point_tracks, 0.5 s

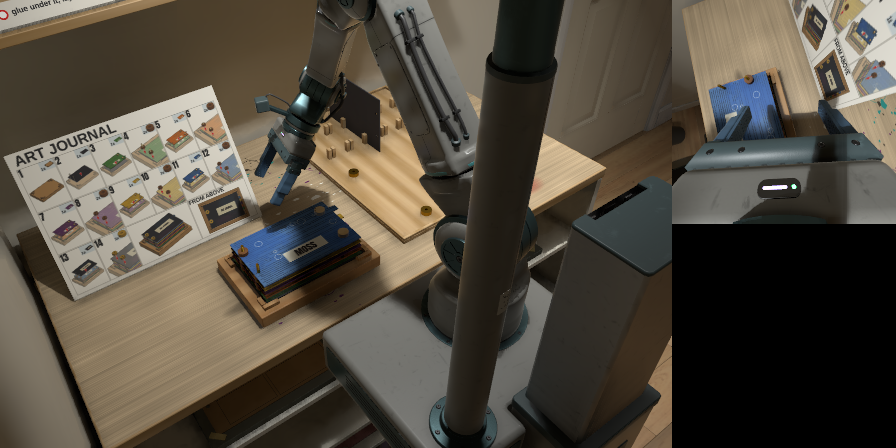R -131 -77 1168, -48 80 36, -38 -56 74, 97. Base. Camera 863, -5 -75 -66
0: (295.8, 130.9, 1.125)
1: (277.1, 199.3, 1.125)
2: (259.5, 168.7, 1.211)
base: (0.000, 0.000, 0.000)

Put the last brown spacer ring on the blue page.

0: (327.7, 94.7, 1.180)
1: (299.4, 156.3, 1.193)
2: (299.6, 128.6, 1.287)
